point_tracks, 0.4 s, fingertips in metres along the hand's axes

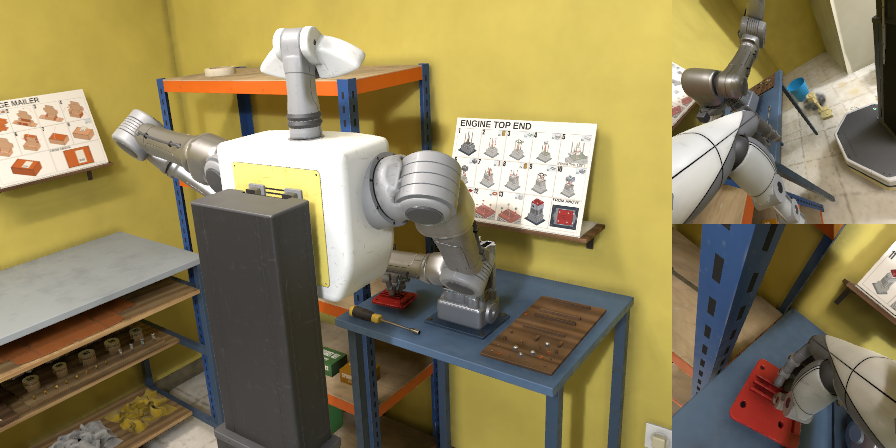R 170 193 1855, 5 94 33, 58 -30 76, 9, tips 17 38 133, 25 62 134, 6 65 134, -11 46 60. L -135 178 1748, 8 95 31, -93 -4 36, 74, tips 9 10 133, 16 -112 134, 6 -47 81, -11 -43 72. Base. Camera 817, -8 -95 -31
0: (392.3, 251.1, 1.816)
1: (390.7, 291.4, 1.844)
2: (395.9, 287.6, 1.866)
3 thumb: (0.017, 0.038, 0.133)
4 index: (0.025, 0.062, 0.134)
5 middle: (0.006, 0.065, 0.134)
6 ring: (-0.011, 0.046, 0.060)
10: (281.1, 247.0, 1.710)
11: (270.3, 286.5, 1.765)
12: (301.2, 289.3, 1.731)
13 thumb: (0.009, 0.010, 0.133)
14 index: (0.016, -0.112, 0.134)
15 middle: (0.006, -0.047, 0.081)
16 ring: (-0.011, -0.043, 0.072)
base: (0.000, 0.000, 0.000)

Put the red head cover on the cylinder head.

0: (395.2, 240.2, 1.799)
1: (394.0, 280.4, 1.831)
2: (397.7, 277.9, 1.846)
3 thumb: (0.019, 0.063, 0.121)
4 index: (0.023, 0.050, 0.129)
5 middle: (0.006, 0.052, 0.128)
10: (281.1, 247.0, 1.710)
11: (270.3, 286.6, 1.765)
12: (301.3, 289.3, 1.731)
14 index: (0.017, -0.113, 0.134)
